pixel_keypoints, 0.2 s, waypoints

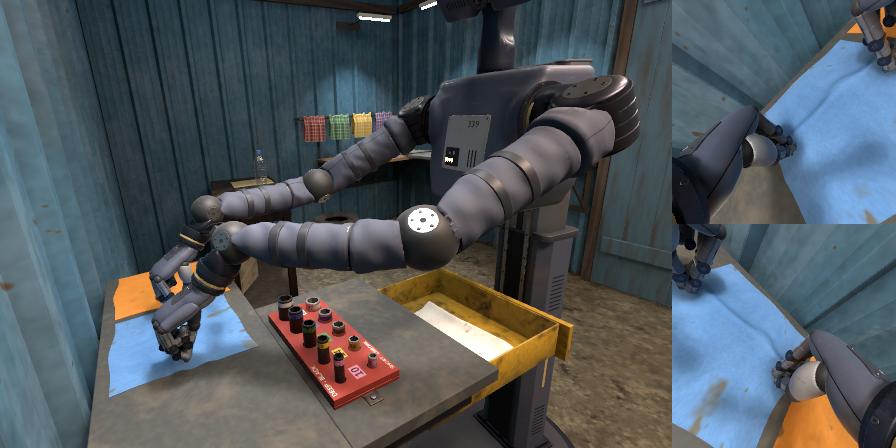R -357 183 796, 4 96 28, -76 21 -61, 0, tips 16 39 123, 24 45 124, 7 44 124, -10 43 56, -22 42 51. L -268 227 633, 4 96 29, 94 -13 30, 0, tips 16 -45 125, 25 -48 125, 6 -46 125, -10 -40 59, -21 -40 54. Base. Camera 1207, -5 -95 -29

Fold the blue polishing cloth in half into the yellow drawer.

R332542498347614501334620496t501514495i497494497m498496497r500500500l501499500 L338594498t502481492i496509496m499507496r500499498l500499499
